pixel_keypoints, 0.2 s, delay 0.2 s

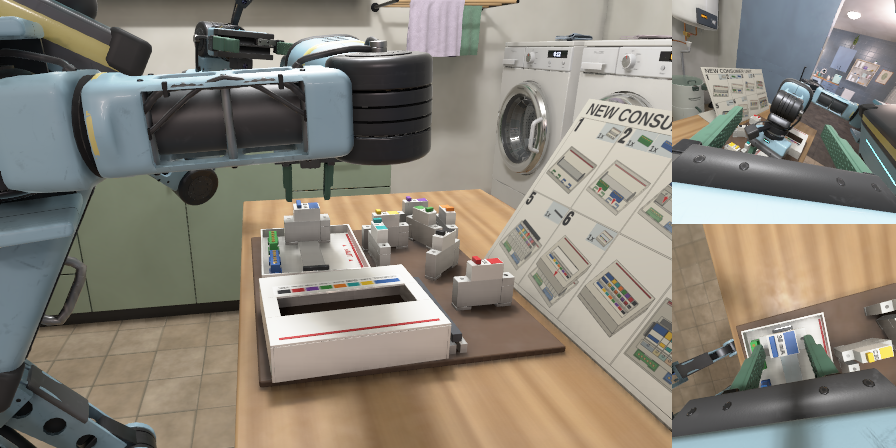R -49 -55 872, -4 77 63, 99 -6 13, 54. L -118 -299 855, 58 33 -74, -81 13 -58, 110. Base. Camera 344, -1 -94 -33

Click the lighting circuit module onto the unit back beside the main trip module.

R512350480485447480530444483 L399230500 B500500500
